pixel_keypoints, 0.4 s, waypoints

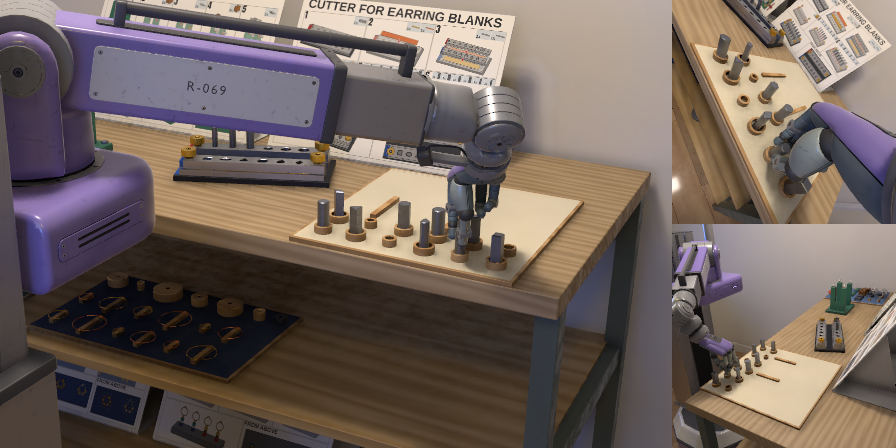R 177 15 1542, -1 93 37, -6 -37 93, 11, tips 15 35 123, 24 60 122, 6 61 124, -9 31 78, -18 32 70. Base. Camera 626, 1 -93 -37

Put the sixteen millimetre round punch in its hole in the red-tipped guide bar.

R628393500624518503622510497t500508496i499500500m500496498r500499496l501499496
